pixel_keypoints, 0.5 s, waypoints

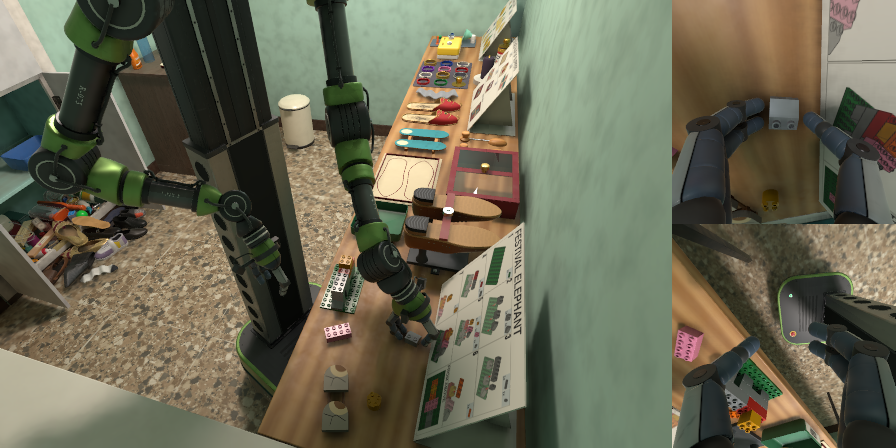R -162 154 1020, 8 74 66, -74 -40 54, 54, tips 0 -36 145, 12 35 146, -12 35 147. L 186 272 956, 15 77 62, 83 24 -50, 43, tips 0 30 146, 12 -30 147, -12 -30 147. Base. Camera 869, -8 -75 -66

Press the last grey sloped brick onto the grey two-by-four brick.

R427539500445597502428578498t500500500i500500500m500501500 L574618501586672503566660498t500495500i500505500m500507500 B500500500
